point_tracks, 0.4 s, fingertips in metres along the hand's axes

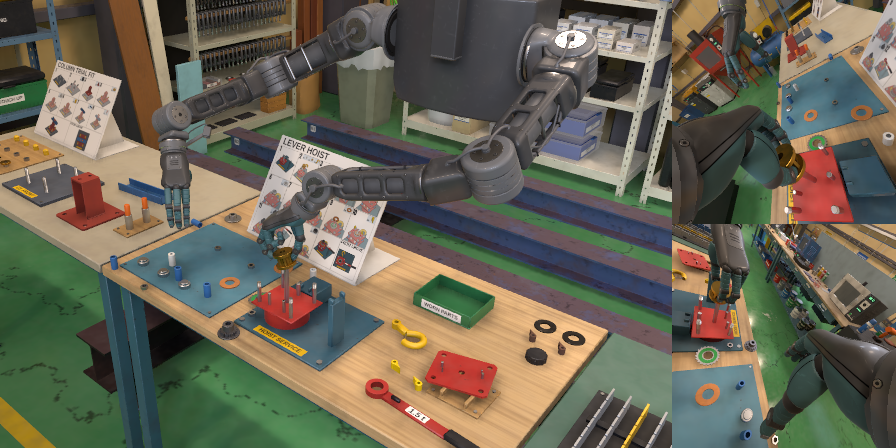R -360 -30 1615, -1 89 46, 17 46 -87, 96, tips 15 -12 123, 21 106 124, 4 106 125, -13 107 122. L -119 67 1541, -1 89 46, 94 17 -30, 32, tips 17 -24 123, 24 -70 125, 6 -72 125, -10 -43 56. Base. Camera 947, 2 -89 -46
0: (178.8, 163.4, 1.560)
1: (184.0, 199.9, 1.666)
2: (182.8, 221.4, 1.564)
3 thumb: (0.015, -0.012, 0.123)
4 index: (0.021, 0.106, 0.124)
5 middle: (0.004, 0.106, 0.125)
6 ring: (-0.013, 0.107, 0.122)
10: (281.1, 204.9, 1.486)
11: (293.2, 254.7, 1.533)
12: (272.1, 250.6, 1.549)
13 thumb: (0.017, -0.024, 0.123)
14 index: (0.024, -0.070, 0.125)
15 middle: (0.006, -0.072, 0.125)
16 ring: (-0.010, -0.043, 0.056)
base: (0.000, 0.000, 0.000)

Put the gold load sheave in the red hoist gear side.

0: (178.7, 163.5, 1.559)
1: (184.0, 199.9, 1.665)
2: (182.8, 221.4, 1.564)
10: (281.4, 207.6, 1.488)
11: (290.4, 256.7, 1.537)
12: (275.4, 253.8, 1.548)
13 thumb: (0.017, -0.039, 0.120)
14 index: (0.023, -0.062, 0.123)
15 middle: (0.006, -0.062, 0.122)
